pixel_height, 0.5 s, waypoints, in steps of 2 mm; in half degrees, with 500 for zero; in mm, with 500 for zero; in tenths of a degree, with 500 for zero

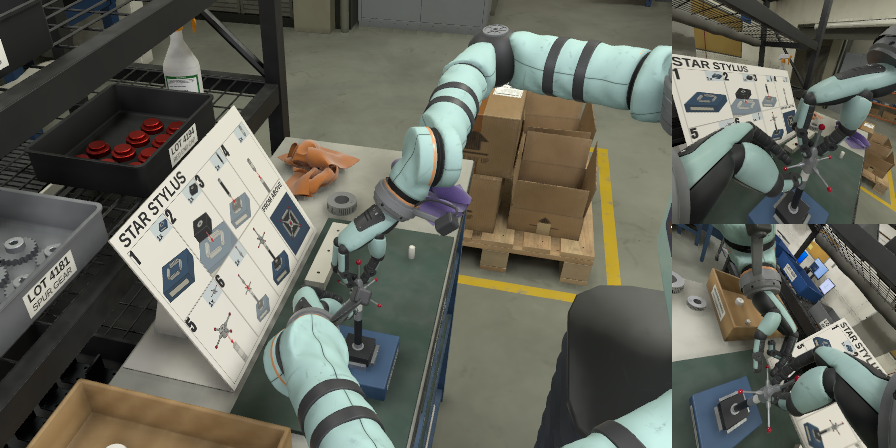R 23 597 683, 1 100 0, -98 1 -19, 1, tips 10 33 104, 21 50 105, 5 45 104. L 0 617 653, 59 57 57, 70 0 -72, 7, tips 12 -25 105, 13 -53 106, 5 -37 62. Base. Camera 1649, -1 59 81, 100 2 0

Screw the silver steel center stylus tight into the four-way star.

R358280525501547501503t500498500i500502500m500502500 L342304516499500501501t500499500i500500500m500500500 B501501500
